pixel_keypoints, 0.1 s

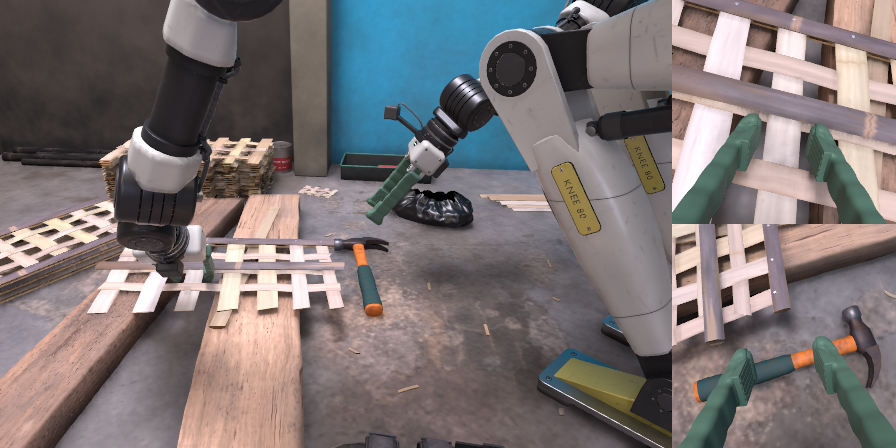R 78 -31 973, -59 70 40, 8 -44 90, 50. L -254 82 906, -3 37 93, 100 -3 4, 40. Camera 535, 0 -91 -42

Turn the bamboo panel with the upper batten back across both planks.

L340541505374572505340574504
